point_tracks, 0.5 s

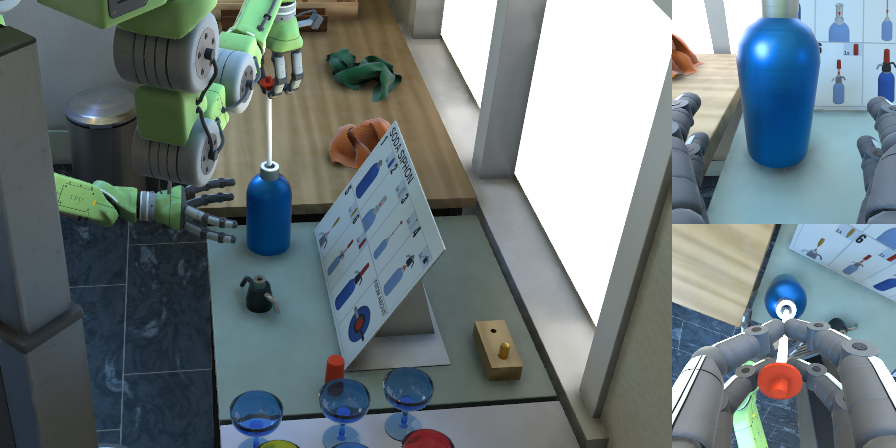R -111 -258 1878, -5 81 58, 55 51 -66, 0, tips 18 -6 146, 18 7 146, -18 8 146, -18 -14 146. L -217 -28 2010, 98 5 17, 11 59 -80, 126, tips 18 74 147, 18 -74 147, -18 -74 147, -18 74 147. Base. Camera 1997, 5 -81 -58
0: (278.0, 28.6, 1.808)
1: (274.1, 84.8, 1.885)
2: (279.5, 89.2, 1.872)
3: (0.018, -0.006, 0.146)
4: (0.018, 0.007, 0.146)
5: (-0.018, 0.008, 0.146)
6: (-0.018, -0.014, 0.146)
10: (168.5, 206.1, 1.989)
11: (229.2, 230.3, 1.951)
12: (227.5, 188.9, 2.068)
13: (0.018, 0.074, 0.147)
14: (0.018, -0.074, 0.147)
15: (-0.018, -0.074, 0.147)
16: (-0.018, 0.074, 0.147)
base: (0.000, 0.000, 0.000)

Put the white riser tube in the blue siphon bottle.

0: (278.4, 62.8, 1.845)
1: (274.6, 116.4, 1.922)
2: (280.0, 121.1, 1.908)
3: (0.018, -0.004, 0.145)
4: (0.018, 0.003, 0.144)
5: (-0.018, 0.003, 0.144)
6: (-0.018, -0.009, 0.145)
10: (168.5, 206.0, 1.989)
11: (229.1, 230.3, 1.951)
12: (227.5, 188.9, 2.068)
